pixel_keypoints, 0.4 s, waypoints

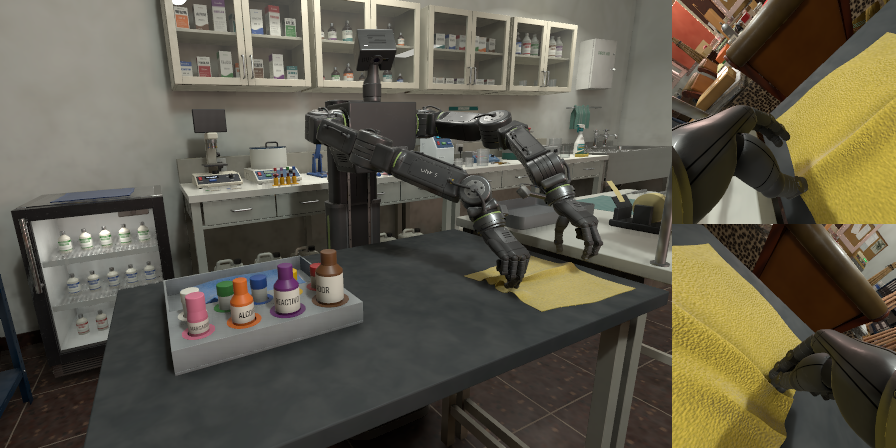R 363 123 776, 4 97 23, 42 20 -88, 0, tips 15 40 105, 22 45 106, 5 37 105, -9 34 55, -18 33 50. L 536 61 845, 4 97 23, -43 -19 88, 48, tips 13 -9 105, 20 -69 105, 6 -69 105, -8 -34 55, -18 -33 50. Base. Camera 327, -4 -97 -23

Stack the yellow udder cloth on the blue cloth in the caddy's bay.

R677504502669585503677590503t504535478i493480490m497486490r500500496l501500496 L734474511716545507741555515t500500500i500500500m500500500r500500500l501500500 B500500500
